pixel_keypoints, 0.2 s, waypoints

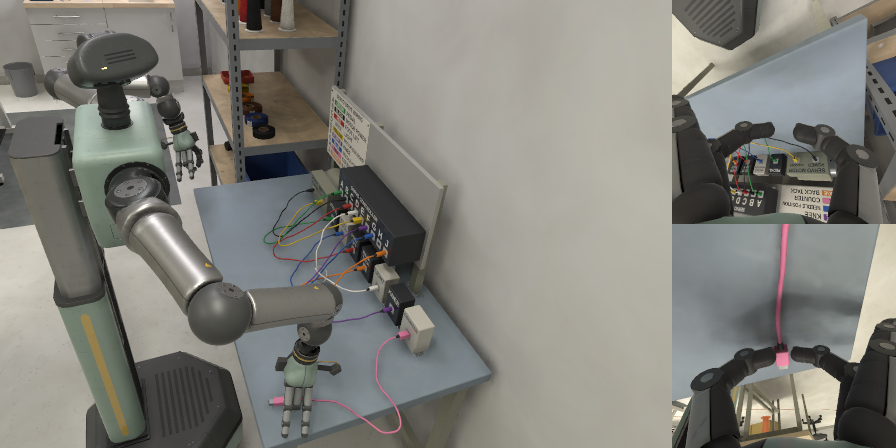R -114 423 1113, -29 84 46, 20 52 -83, 14, tips 0 -17 129, 23 99 132, 0 14 130, -23 101 131. L -509 -202 1690, 29 85 44, 14 -50 86, 18, tips 0 19 129, 23 -101 131, 0 -17 130, -23 -96 135. Base. Camera 1020, 8 -81 -59

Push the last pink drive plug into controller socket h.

R465711505452752507453772502t500500500i500502498m500501501r500502498 L347371501363414498361419503t500499499i500497497m500500500r500495496
